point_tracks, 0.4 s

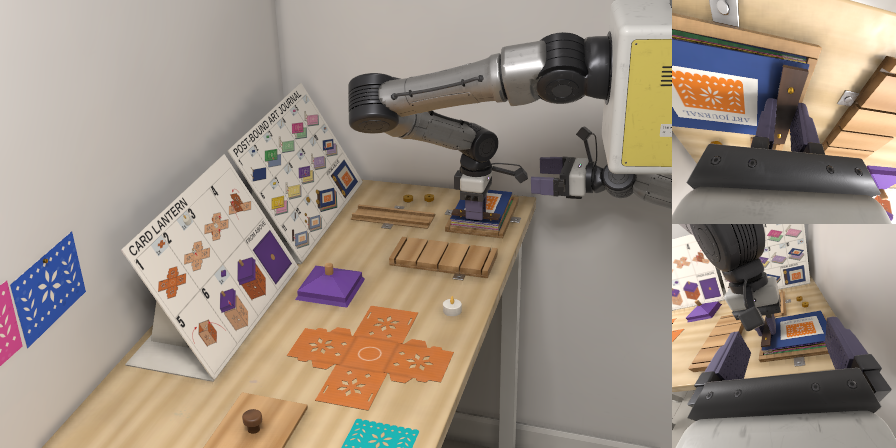R 464 -110 2220, -92 -7 37, 36 -47 81, 94. L 322 -30 2258, 6 88 48, -35 47 -81, 21. Base. Camera 1937, -6 -88 -47
0: (594.3, 176.8, 2.175)
1: (535.1, 185.2, 2.174)
2: (544.8, 163.7, 2.266)
10: (475.4, 162.9, 2.201)
11: (472.9, 214.1, 2.242)
12: (477.0, 206.0, 2.275)
base: (0.000, 0.000, 0.000)

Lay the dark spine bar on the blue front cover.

0: (594.4, 176.8, 2.175)
1: (535.2, 185.2, 2.174)
2: (544.8, 163.7, 2.266)
10: (475.6, 165.0, 2.202)
11: (472.5, 217.7, 2.237)
12: (478.0, 206.6, 2.283)
